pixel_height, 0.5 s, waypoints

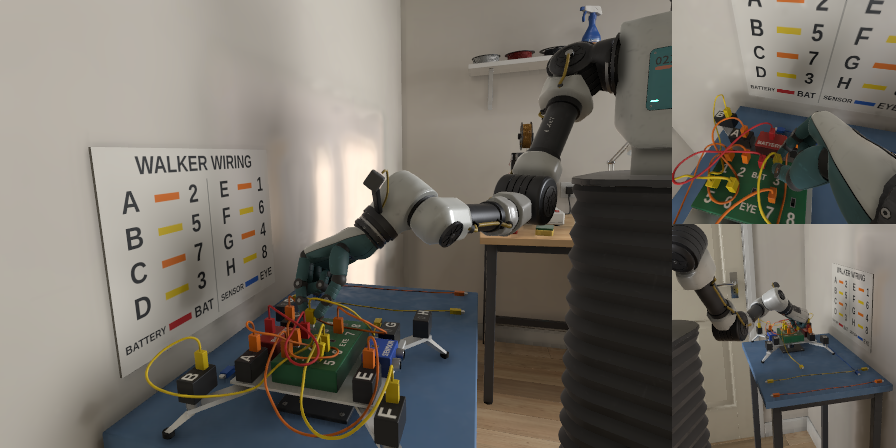R -43 215 553, -26 83 -50, -91 -3 42, 2, tips 15 35 125, 16 59 126, 7 45 64, -10 42 57, -22 41 51. Base. Camera 324, -1 16 99, 100 4 0

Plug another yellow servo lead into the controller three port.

R313310103500500500499t501510497i502489497m500500499r500500500l501499500 B500500500
